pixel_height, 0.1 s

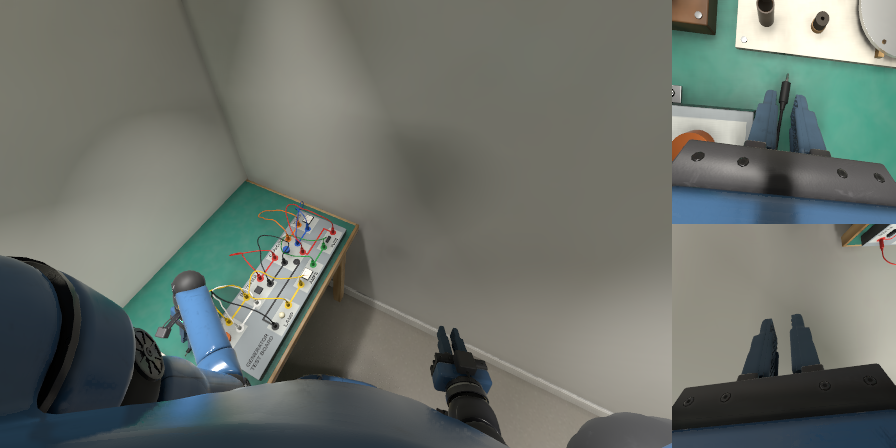R 253 645 144, 14 49 86, -99 0 16, 18. L -441 867 182, -25 87 -42, -86 0 51, 18. Base. Camera 919, 0 82 57, 100 0 0

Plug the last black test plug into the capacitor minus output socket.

R447334274 L188341041503502499500 B500500500
